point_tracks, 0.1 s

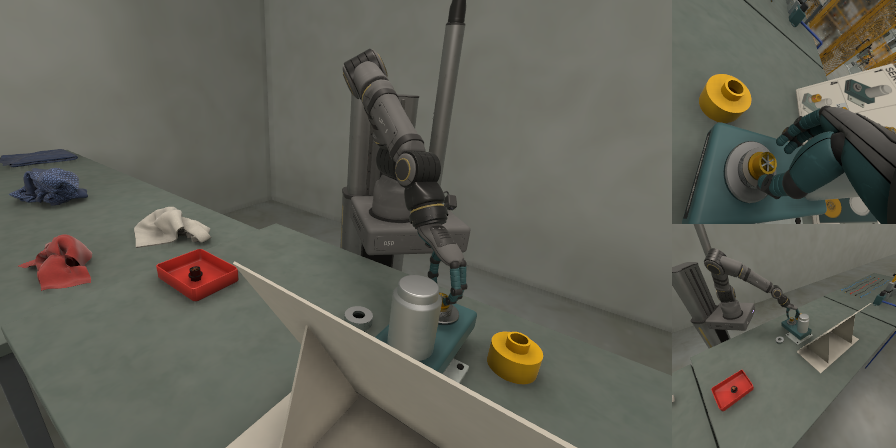R 186 115 619, -4 92 39, 33 38 -86, 38, tips 13 14 105, 18 65 105, 3 65 105. Base. Camera 1308, 3 -92 -38
0: (453.0, 225.7, 0.573)
1: (432.0, 280.2, 0.644)
2: (451.9, 298.2, 0.594)
3: (0.013, 0.014, 0.105)
4: (0.018, 0.065, 0.105)
5: (0.003, 0.065, 0.105)
base: (0.000, 0.000, 0.000)

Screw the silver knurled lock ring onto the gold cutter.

0: (423.0, 219.9, 0.590)
1: (404.7, 272.4, 0.665)
2: (424.1, 292.0, 0.607)
3: (0.013, 0.009, 0.105)
4: (0.017, 0.069, 0.105)
5: (0.003, 0.069, 0.105)
base: (0.000, 0.000, 0.001)
